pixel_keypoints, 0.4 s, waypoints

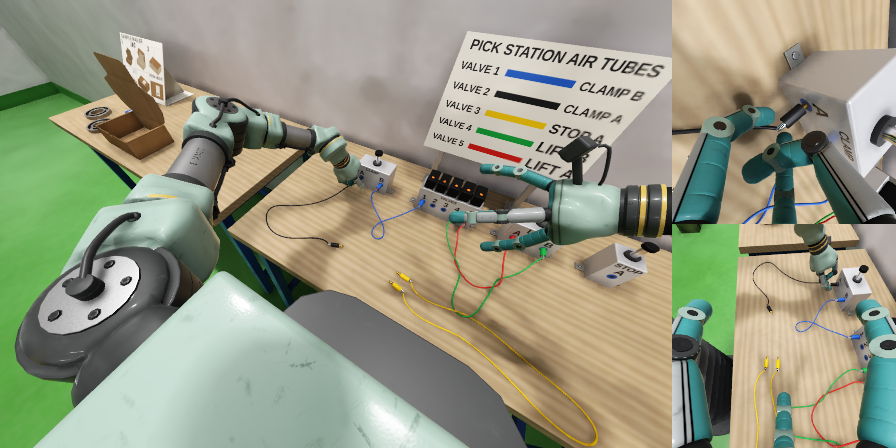R 247 -22 384, -63 -4 78, 77 -15 62, 142, tips 0 -82 147, 71 41 147, -71 41 147. L 77 -159 828, 40 26 88, 39 -92 9, 28, tips 0 -28 102, 17 -10 147, -17 -9 147. Base. Head 33 52. Camera 607, 0 -61 -79

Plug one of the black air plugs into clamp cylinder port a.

R745479500 L508411500521428500517441501t500500500i494503499m506503499 B500500500
